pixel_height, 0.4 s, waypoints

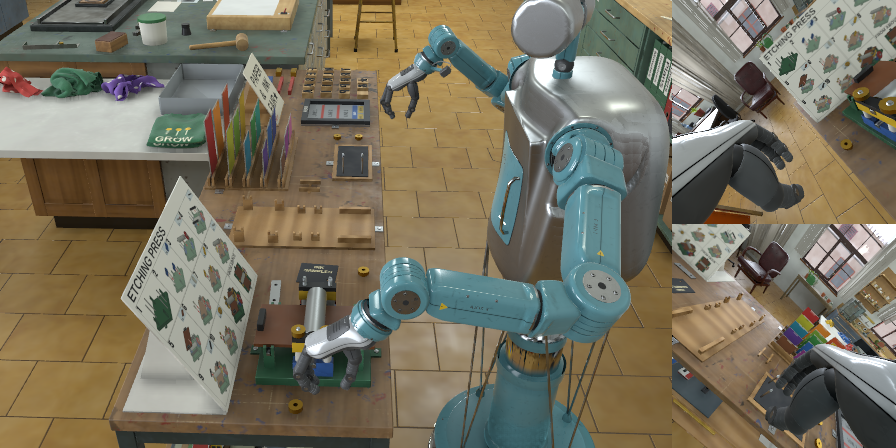R 176 739 1748, 0 100 0, -100 0 4, 27, tips 14 26 124, 21 68 125, 4 68 125. L -9 784 782, 0 100 0, 100 0 3, 32, tips 15 -23 124, 24 -71 125, 6 -70 125. Base. Camera 949, 0 53 85, 100 0 0

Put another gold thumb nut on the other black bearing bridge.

R399113210500500500501t500500500i500500500m500500500 L296375102500506500506t500502500i500498500m500498500 B500500500
